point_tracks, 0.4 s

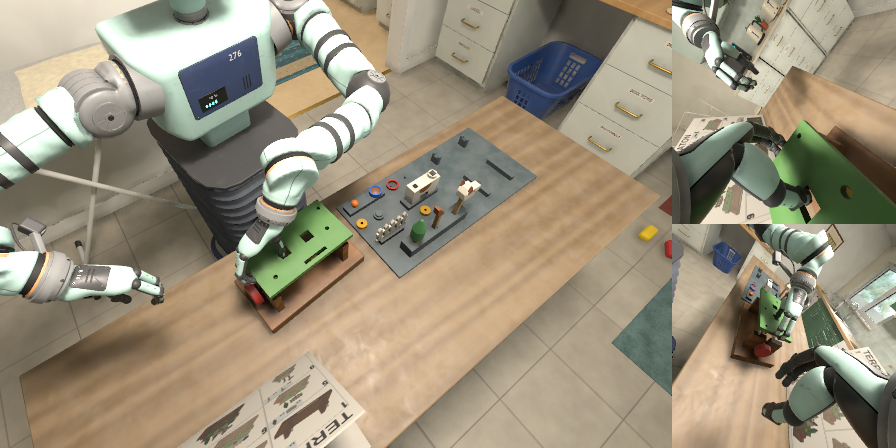R -308 115 541, 2 54 84, 99 -10 4, 32, tips 13 17 105, 20 62 105, 5 62 106. L -128 75 629, 13 64 76, 75 -56 34, 55, tips 13 -6 105, 20 -73 105, 5 -74 105. Base. Camera 699, -1 -54 -84
0: (92.2, 262.2, 0.440)
1: (122.2, 297.8, 0.540)
2: (156.0, 294.3, 0.542)
3: (0.013, 0.017, 0.105)
4: (0.020, 0.062, 0.105)
5: (0.005, 0.062, 0.106)
10: (242.8, 222.0, 0.538)
11: (281.5, 251.8, 0.641)
12: (247.8, 276.6, 0.616)
13: (0.013, -0.006, 0.105)
14: (0.020, -0.073, 0.105)
15: (0.005, -0.074, 0.105)
base: (0.000, 0.000, 0.000)

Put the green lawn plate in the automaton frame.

0: (92.3, 262.1, 0.440)
1: (122.2, 297.7, 0.540)
2: (156.0, 294.2, 0.542)
3: (0.012, 0.016, 0.104)
4: (0.021, 0.062, 0.106)
10: (242.1, 222.7, 0.539)
11: (278.1, 254.6, 0.640)
12: (251.2, 274.5, 0.620)
13: (0.014, -0.032, 0.101)
14: (0.019, -0.060, 0.104)
15: (0.005, -0.061, 0.103)
